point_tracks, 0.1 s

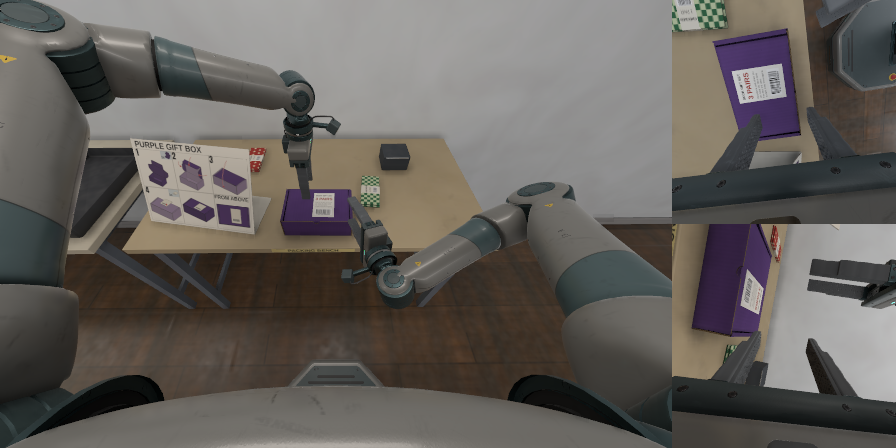R 48 -34 648, -29 -64 71, -5 -73 -68, 70. L -87 -115 675, 0 61 79, -1 79 -61, 70. Base. Head 0 52. Camera 685, 0 -61 -79
0: (368.2, 239.9, 0.562)
1: (351.6, 222.6, 0.678)
2: (351.7, 198.6, 0.617)
10: (301.4, 150.2, 0.580)
11: (304.8, 195.4, 0.648)
12: (307.5, 174.9, 0.703)
base: (0.000, 0.000, 0.000)
head: (-0.001, 0.907)

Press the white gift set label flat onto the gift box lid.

done
